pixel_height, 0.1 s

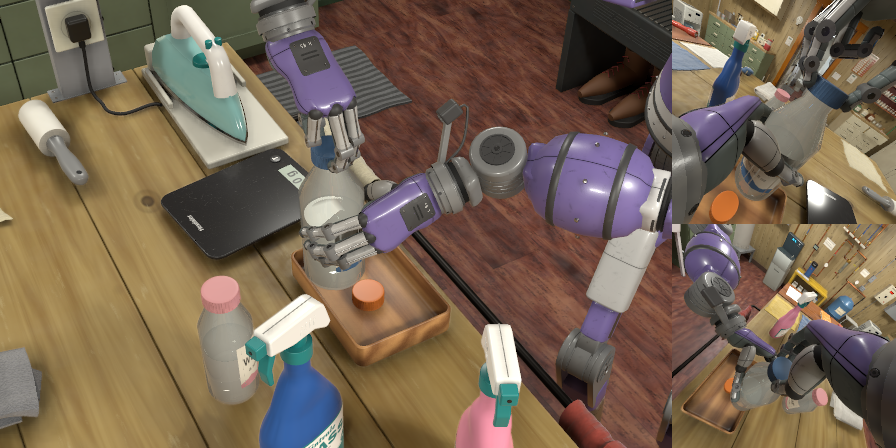R -20 649 851, 0 100 0, 49 0 -87, 34, tips 15 23 124, 25 71 125, 7 72 125, -10 44 55. L -26 758 854, -82 42 39, 43 0 90, 72, tips 14 0 126, 21 -85 125, 4 -89 125, -13 -88 122. Camera 917, -1 67 74, 100 2 0

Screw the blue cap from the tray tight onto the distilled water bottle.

R329146270500500500485t506540483i497479493m499481492r500500500 L325216159500500500478t503459496i499527495m500511499r500509500
